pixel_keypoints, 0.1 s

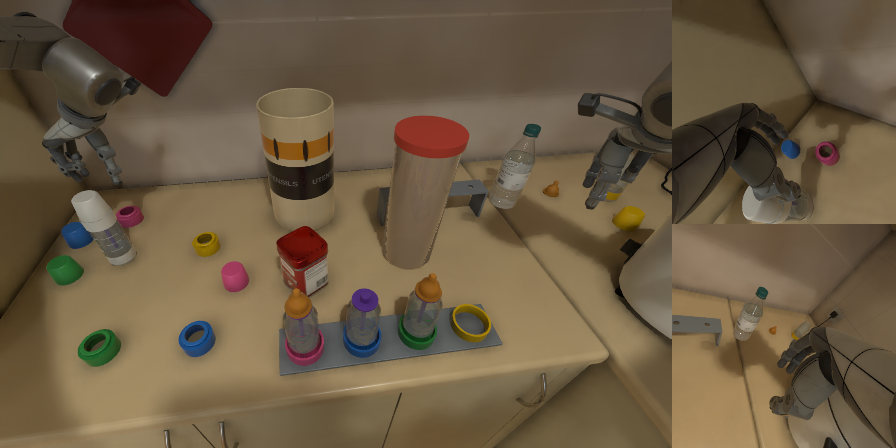R 430 -56 542, 0 74 67, 61 -53 59, 45, tips 14 20 134, 26 81 136, 7 82 135, -11 44 71. L -488 -101 668, 0 75 66, 98 13 -15, 71, tips 11 -7 134, 26 -94 136, 7 -94 136, -11 -43 71. Base. Head -8 42. Camera 546, 0 -74 -67

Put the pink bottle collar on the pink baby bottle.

R800347500751464498758435503t500500500i500500500m500499500r500500499 L243362581291441573254434572t500499500i500501500m500500500r500500500 B500500500 E501499
